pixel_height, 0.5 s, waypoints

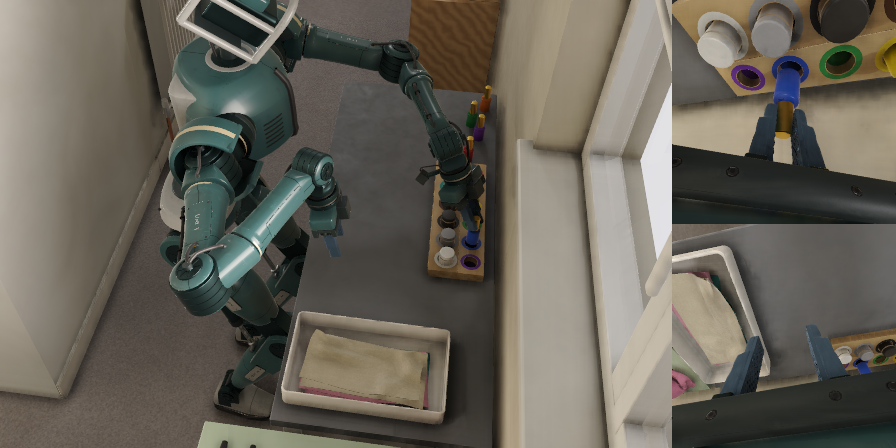R 2 1197 1023, 21 98 -2, 10 0 100, 46. L 313 1303 1169, 38 89 -26, 59 -1 81, 16. Base. Camera 1399, 0 75 67, 100 0 0

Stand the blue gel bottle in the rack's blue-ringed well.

R335240202 L473223089500500500484 B500500500
